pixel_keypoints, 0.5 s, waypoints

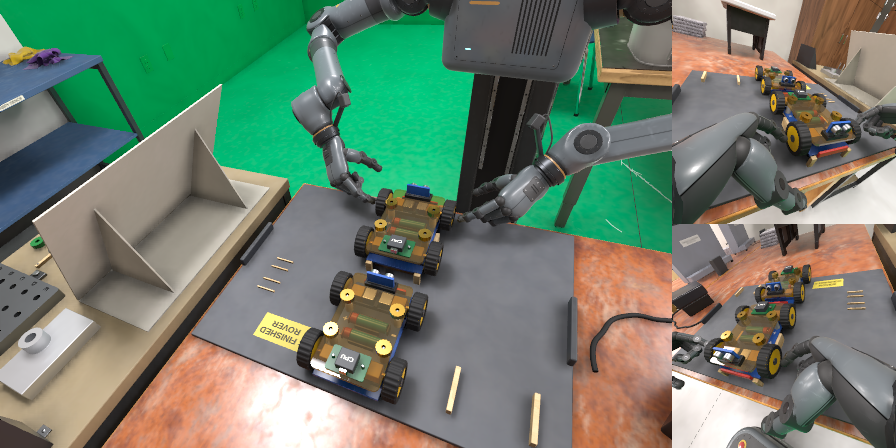R 83 -93 854, 83 42 37, -27 88 -39, 50, tips 17 2 124, 28 93 124, 6 44 75, -13 41 66. L 291 -38 778, -55 23 80, 47 -71 52, 50, tips 17 -2 124, 28 -94 125, 6 -44 75, -13 -40 67. Camera 595, -12 -71 -69

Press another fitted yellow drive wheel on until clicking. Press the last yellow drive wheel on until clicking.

R486393494534414493527449496t500500500i500499500m500500499r500500500 L698442479645453480637484484t499500500i500502500m500500500r500500500
